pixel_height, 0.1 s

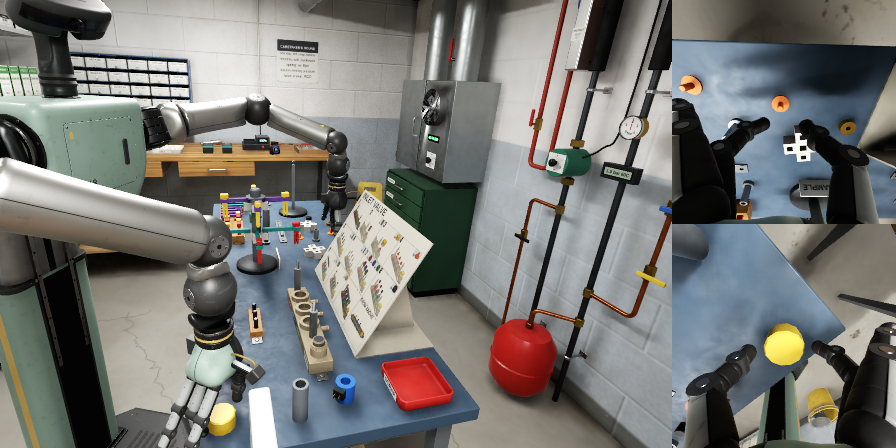R -172 533 503, 1 100 -1, -44 0 -90, 64, tips 0 -42 145, 23 100 131, 0 40 146, -23 100 131. L 18 488 1268, -1 100 0, 21 0 -98, 33, tips 0 27 145, 23 -100 131, 0 -24 146, -23 -100 131. Base. Camera 564, 2 35 94, 100 -5 0

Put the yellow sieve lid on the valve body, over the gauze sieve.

R220410029500500500495t500504500i500503498m500497500r500503498 L334228076500500500501t500501500i500497497m500500500r500497497 B500500500
